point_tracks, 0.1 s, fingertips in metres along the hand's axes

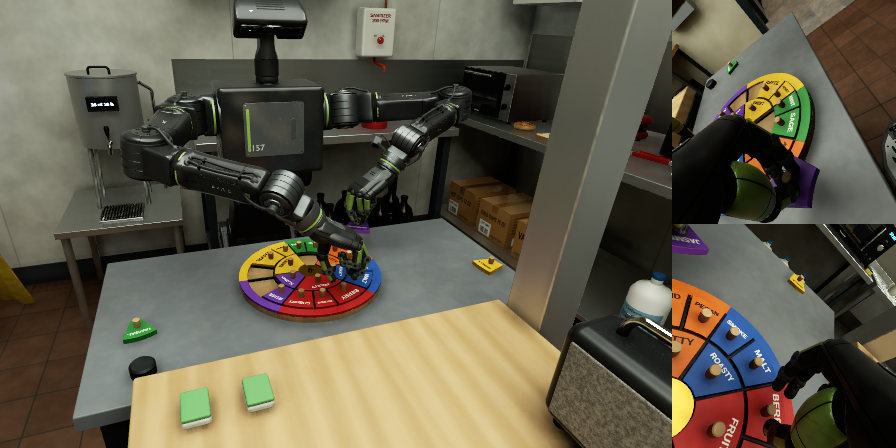R 13 102 862, 6 92 39, 95 -17 25, 28, tips 15 25 124, 24 68 125, 6 69 125, -10 41 61, -22 40 55. L 61 -14 1072, -7 91 42, 87 -15 47, 2, tips 15 -39 124, 25 -58 125, 6 -55 125, -10 -42 56, -22 -42 51. Base. Camera 522, 3 -90 -43
0: (338.0, 218.5, 0.815)
1: (330.3, 275.7, 0.856)
2: (352.9, 270.8, 0.868)
3 thumb: (0.015, 0.025, 0.124)
4 index: (0.024, 0.068, 0.125)
5 middle: (0.006, 0.069, 0.125)
6 ring: (-0.010, 0.041, 0.061)
7 little: (-0.022, 0.040, 0.055)
10: (363.9, 171.9, 1.022)
11: (362.8, 216.9, 1.078)
12: (355.3, 218.1, 1.067)
13 thumb: (0.015, -0.039, 0.124)
14 index: (0.025, -0.058, 0.125)
15 middle: (0.006, -0.055, 0.125)
16 ring: (-0.010, -0.042, 0.056)
17 little: (-0.022, -0.042, 0.051)
base: (0.000, 0.000, 0.000)

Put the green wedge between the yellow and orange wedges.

0: (332.2, 214.7, 0.809)
1: (324.6, 272.2, 0.851)
2: (347.6, 268.0, 0.860)
3 thumb: (0.015, 0.025, 0.125)
4 index: (0.024, 0.069, 0.125)
5 middle: (0.006, 0.068, 0.125)
6 ring: (-0.010, 0.041, 0.064)
7 little: (-0.021, 0.039, 0.057)
10: (352.1, 176.3, 0.992)
11: (350.9, 222.6, 1.046)
12: (343.5, 223.3, 1.038)
13 thumb: (0.016, -0.050, 0.121)
14 index: (0.023, -0.051, 0.123)
15 middle: (0.006, -0.051, 0.124)
16 ring: (-0.011, -0.043, 0.056)
